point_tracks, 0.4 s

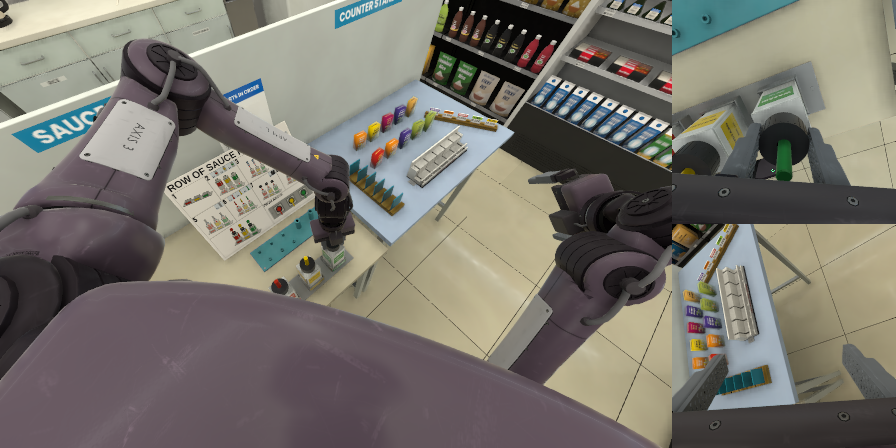R 411 -31 467, 20 -15 97, 44 90 5, 110. L -9 57 728, 0 50 87, 96 -24 14, 43. Base. Camera 1581, 0 -50 -87
0: (603.4, 213.8, 0.350)
1: (535.3, 176.2, 0.464)
2: (562.5, 237.0, 0.470)
10: (331.5, 221.7, 0.624)
11: (341.8, 239.4, 0.732)
12: (321.7, 244.6, 0.723)
base: (0.000, 0.000, 0.000)

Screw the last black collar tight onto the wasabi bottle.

0: (603.4, 213.6, 0.350)
1: (535.2, 176.2, 0.464)
2: (562.5, 237.0, 0.470)
10: (331.3, 221.7, 0.624)
11: (343.7, 238.8, 0.733)
12: (320.1, 245.1, 0.722)
